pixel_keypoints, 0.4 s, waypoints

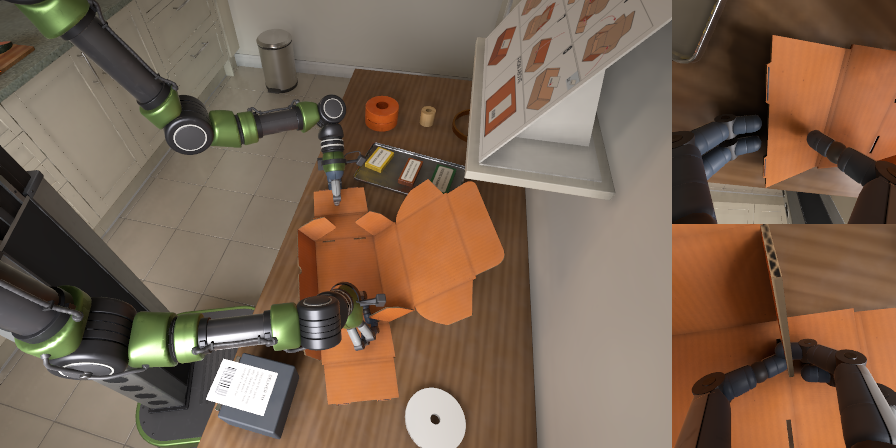R 80 223 842, 50 50 71, 4 80 -60, 0, tips 0 -4 128, 12 1 129, -12 23 123. L 1 -73 1060, 6 74 67, 7 66 -74, 44, tips 0 31 129, 12 -30 131, -12 -30 131. Base. Camera 812, -4 -60 -80

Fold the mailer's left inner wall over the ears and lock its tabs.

R507624514532644514532657515t500509494i500494495m500494504 L492411476495476480493458473t500493500i500507500m500507500 B500500500
